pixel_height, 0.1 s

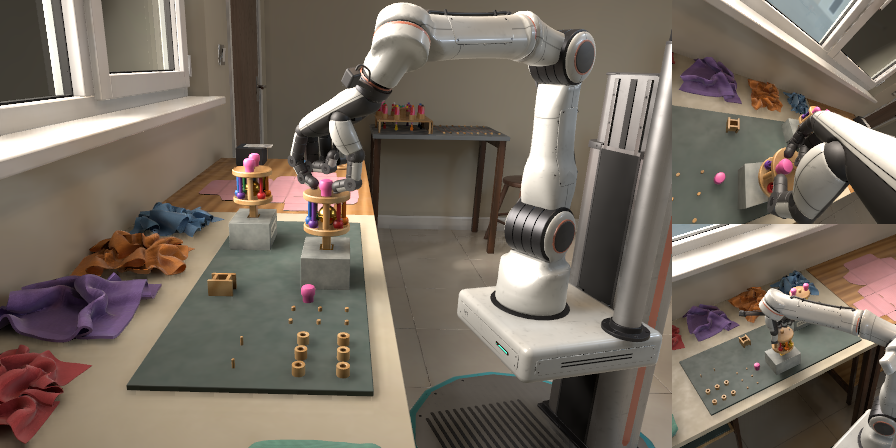R -14 223 903, 2 100 1, -80 1 61, 18, tips 24 39 155, 24 94 156, 8 62 105, -14 58 91, -30 56 84. Base. Camera 410, 0 30 95, 100 -1 0

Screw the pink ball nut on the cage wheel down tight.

R326190189499454502501t500499500i500500500m500500500r500500503l501500500 B500500500
